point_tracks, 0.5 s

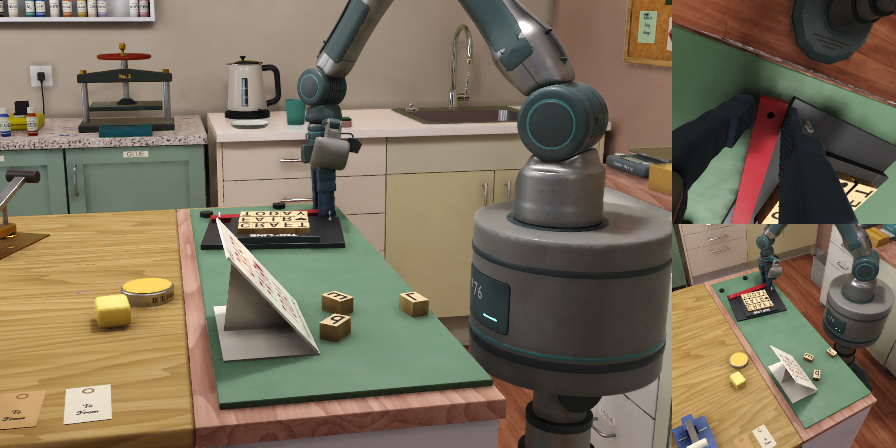R -20 -27 1727, 3 99 11, 24 10 -97, 33. Base. Camera 429, 0 -97 -24
0: (323.1, 150.6, 1.714)
1: (322.0, 208.9, 1.752)
2: (328.1, 211.0, 1.701)
base: (0.000, 0.000, 0.000)

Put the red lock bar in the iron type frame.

0: (322.6, 150.4, 1.714)
1: (322.3, 209.0, 1.746)
2: (326.9, 210.5, 1.707)
